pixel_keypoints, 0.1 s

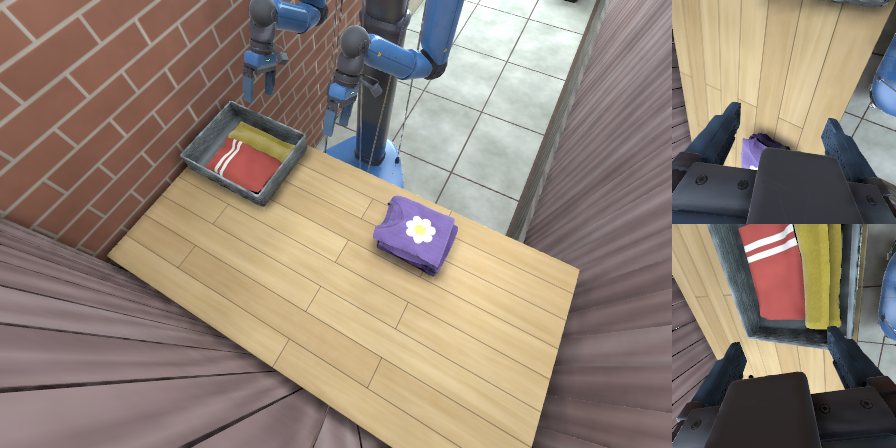R -244 -413 993, -21 74 64, 45 -51 74, 94. L 1 -292 930, -21 74 64, 45 -51 73, 94. Base. Camera 977, -3 -41 -91

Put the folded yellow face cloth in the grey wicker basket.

R424245501410312501433301501 L507291500506345500489361500 B500500500
